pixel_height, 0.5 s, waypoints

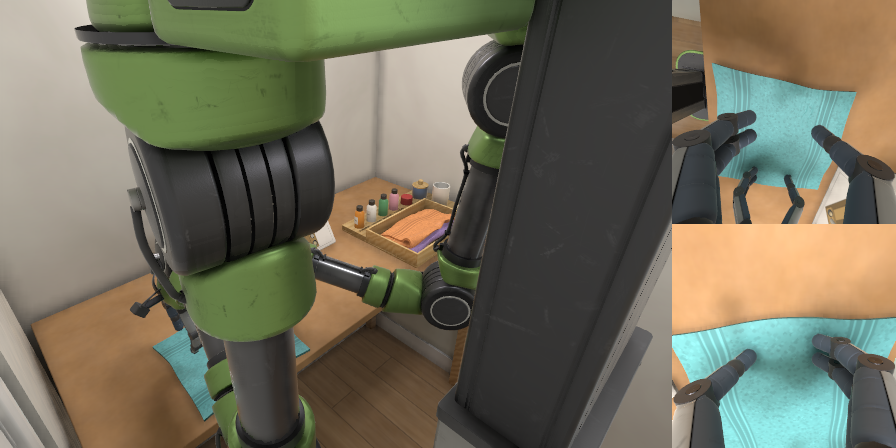R -176 659 704, 1 100 -1, 69 -2 -72, 61, tips 0 -39 145, 12 39 147, -12 38 147. L -300 580 586, 0 100 0, -75 0 67, 60, tips 0 39 145, 12 -38 146, -12 -38 146. Base. Camera 677, -1 50 87, 100 2 0

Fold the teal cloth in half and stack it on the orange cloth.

R276314015501500500501t500499501i500500499m500500499 L199330090499508499501t500501500i500500500m500500500
